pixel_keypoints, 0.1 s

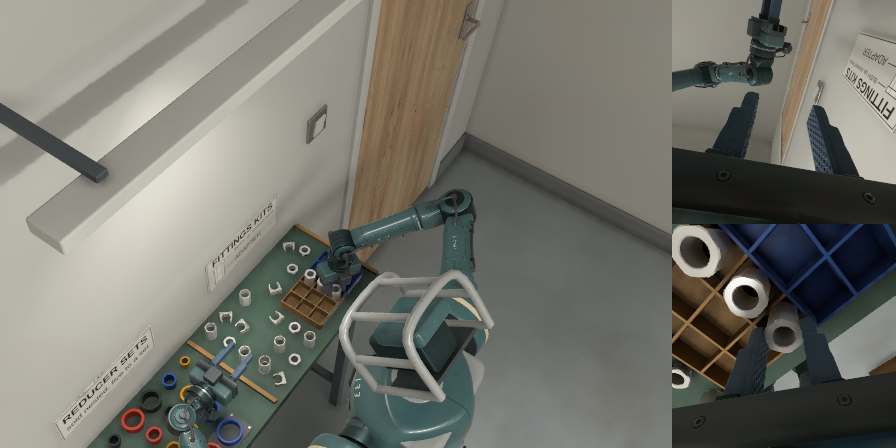R 0 177 2038, -8 61 79, 89 -31 33, 30. L -231 309 1765, 56 -62 55, -83 -48 29, 44. Base. Camera 1764, 8 -61 -78

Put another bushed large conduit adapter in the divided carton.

R503557501489600500510588502 L371746500393680500414702500 B500500500
